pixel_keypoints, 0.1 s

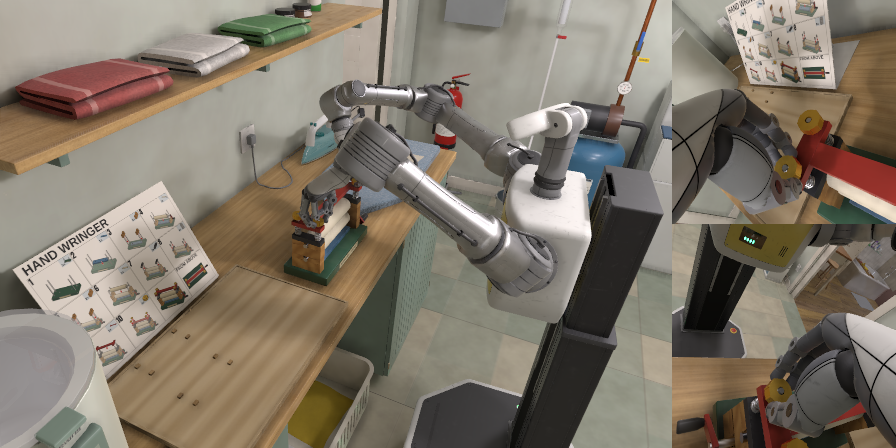R 60 -132 1477, -2 84 54, 47 49 -74, 20, tips 15 32 134, 26 68 135, 6 68 135, -11 44 69. L -46 -12 1286, -3 84 54, 88 -23 41, 20, tips 15 -32 134, 25 -67 135, 6 -69 135, -11 -43 69. Base. Camera 1747, 3 -84 -54

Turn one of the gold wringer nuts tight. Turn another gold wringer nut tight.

R522376500519429497520436503t502518494i498490497m500491497r500500497 L482430500486491495477493505t501488496i499505499m500507498r500500497 B500500500
